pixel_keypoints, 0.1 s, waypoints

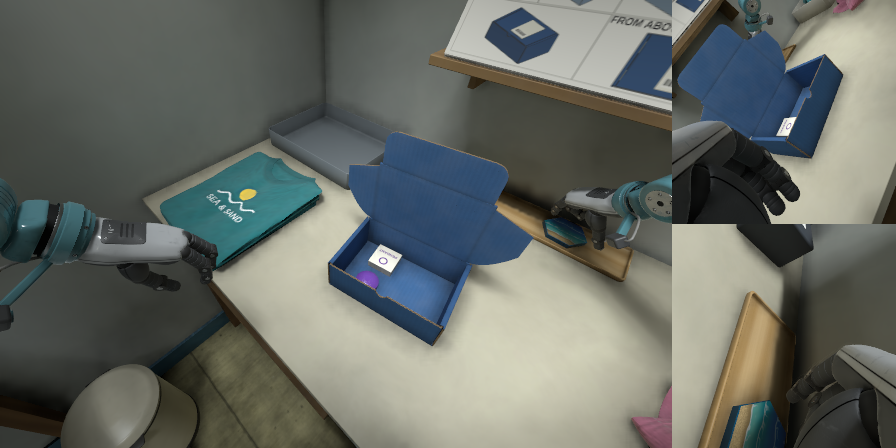R 523 6 624, 36 57 74, -31 -67 67, 65, tips 15 -8 124, 15 101 125, 6 43 74. L -214 80 415, 6 58 81, -93 33 -17, 27, tips 15 -26 124, 21 -68 126, 4 -68 125. Base. Head 0 47. Camera 1327, 0 -68 -73

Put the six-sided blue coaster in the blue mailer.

R750442526753515521722476519m500500499 L301512501334590500370571501t500501500i500500499m500500500 B500500500 E500498
